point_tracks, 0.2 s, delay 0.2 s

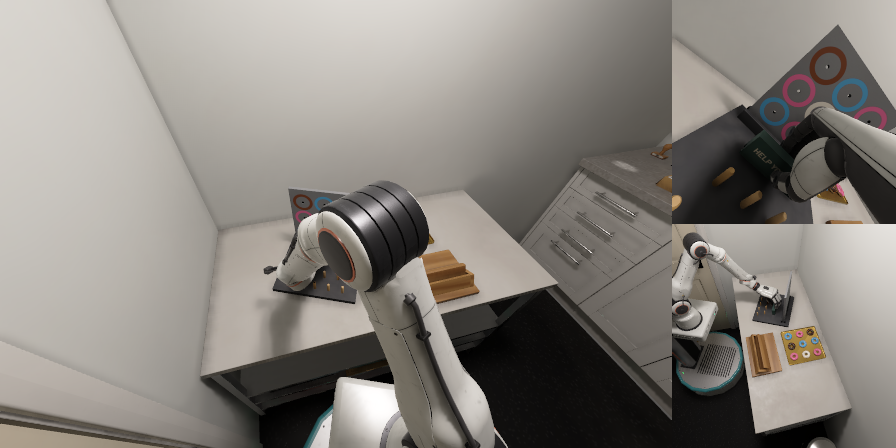R -56 117 932, 23 44 87, 8 -90 44, 19, tips 22 45 176, 29 86 178, 5 85 178, -18 86 173, -39 83 155. Base. Head 8 45. Camera 799, 0 -71 -70
0: (310.2, 242.0, 0.828)
1: (319.6, 258.8, 0.924)
2: (320.7, 249.0, 0.941)
3: (0.022, 0.045, 0.176)
4: (0.029, 0.086, 0.178)
5: (0.005, 0.085, 0.178)
6: (-0.018, 0.086, 0.173)
7: (-0.039, 0.083, 0.155)
base: (0.000, 0.000, 0.000)
head: (0.135, 0.777)

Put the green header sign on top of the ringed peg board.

0: (309.9, 236.8, 0.809)
1: (319.9, 252.7, 0.907)
2: (320.6, 246.4, 0.918)
3: (0.023, 0.058, 0.173)
4: (0.029, 0.079, 0.176)
5: (0.006, 0.081, 0.177)
6: (-0.018, 0.083, 0.172)
